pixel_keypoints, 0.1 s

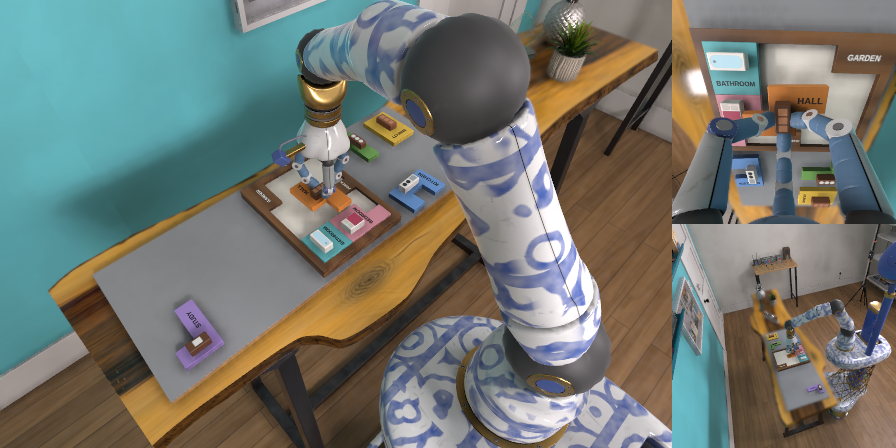R -23 -72 799, -1 66 75, -22 -74 64, 15, tips 0 -18 145, 14 7 144, -11 7 143. Base. Camera 658, -2 -64 -77

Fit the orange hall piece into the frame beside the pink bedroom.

R510353518510436523507425511t500510495i492491494m505496497 B500500500
